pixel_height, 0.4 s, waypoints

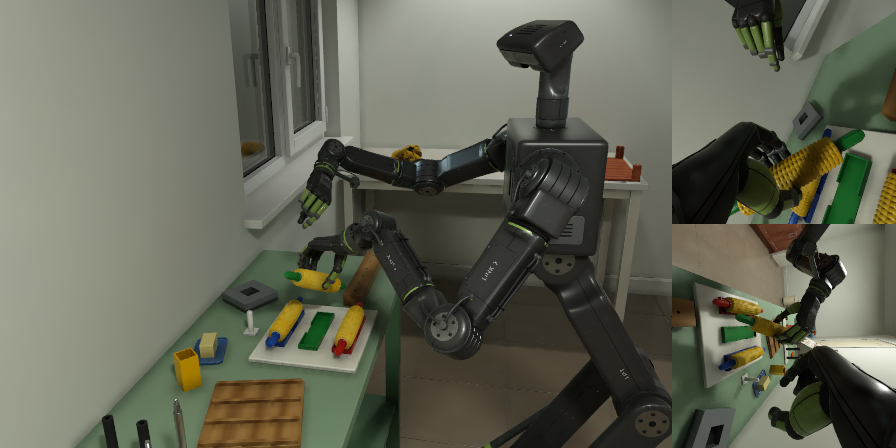R -101 519 1485, -61 75 -25, 30 -7 -95, 17, tips 14 24 124, 15 69 126, 6 44 74, -10 40 66, -21 39 60. L -62 591 1286, -41 91 -1, 63 28 -72, 37, tips 16 -19 124, 22 -71 125, 4 -71 125, -12 -71 122, -28 -68 109. Base. Camera 743, -1 34 94, 100 3 0

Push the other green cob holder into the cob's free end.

R303221223500500500499t499500501i500500500m500500500r500499500l500500500 L316289122521473465485t499471492i499515496m500508498r500502499l500502500 B500500500
